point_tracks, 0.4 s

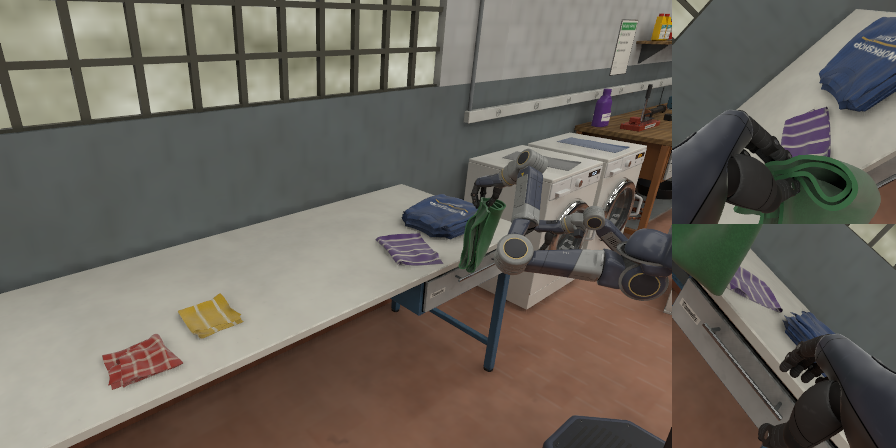R 727 82 1718, -33 76 56, -82 -52 22, 63, tips 15 10 125, 21 87 126, 4 88 125, -12 89 122, -27 87 110. L 494 -66 1537, -12 84 53, 60 49 -63, 5, tips 14 -33 125, 21 -53 126, 4 -53 125, -13 -48 121, -27 -49 109. Base. Camera 1611, 0 -92 -40
0: (547.6, 220.6, 1.650)
1: (538.8, 250.8, 1.709)
2: (518.6, 239.0, 1.727)
3: (0.015, 0.010, 0.125)
4: (0.021, 0.087, 0.126)
5: (0.004, 0.088, 0.125)
6: (-0.012, 0.089, 0.122)
7: (-0.027, 0.087, 0.110)
10: (493.2, 171.2, 1.473)
11: (485.2, 205.0, 1.529)
12: (479.2, 201.6, 1.545)
13: (0.014, -0.033, 0.125)
14: (0.021, -0.053, 0.126)
15: (0.004, -0.053, 0.125)
16: (-0.013, -0.048, 0.121)
17: (-0.027, -0.049, 0.109)
base: (0.000, 0.000, 0.000)

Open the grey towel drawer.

0: (541.1, 233.8, 1.641)
1: (524.9, 259.4, 1.715)
2: (510.6, 245.4, 1.730)
3: (0.015, 0.021, 0.124)
4: (0.021, 0.081, 0.125)
5: (0.004, 0.083, 0.125)
6: (-0.012, 0.083, 0.122)
7: (-0.027, 0.085, 0.109)
10: (488.3, 179.3, 1.428)
11: (479.1, 213.3, 1.487)
12: (474.2, 210.3, 1.499)
13: (0.017, -0.059, 0.115)
14: (0.020, -0.039, 0.121)
15: (0.004, -0.047, 0.122)
16: (-0.013, -0.047, 0.121)
